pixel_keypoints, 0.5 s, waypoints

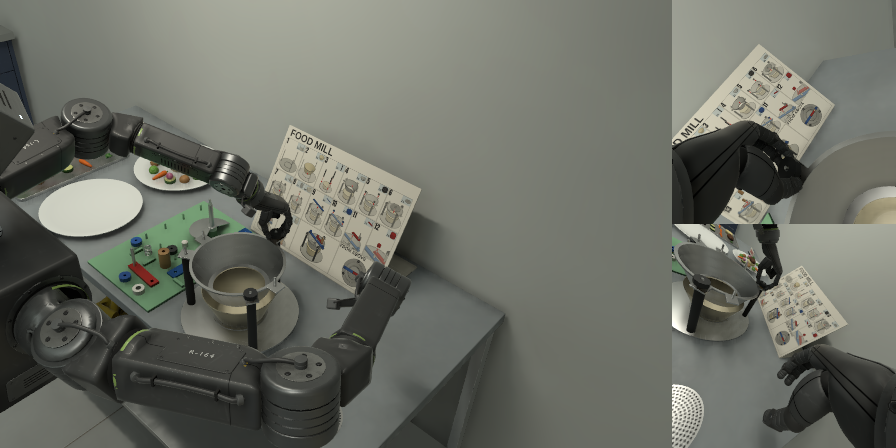R 54 182 1175, -5 79 61, 2 -61 80, 40, tips 13 14 105, 20 66 105, 5 66 105, -8 34 55, -18 33 50. L -137 20 1436, -5 80 60, -87 27 -42, 20, tips 14 -22 104, 20 -55 105, 4 -54 105, -8 -34 48, -18 -34 44. Base. Camera 1063, 5 -80 -60

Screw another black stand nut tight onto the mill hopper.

R533572500528661502528629498t500500500i500500500m500500500r500500500l500500500 L439446499434512504445511495t496477492i498513496m501508497r499498499l500499499 B500500500
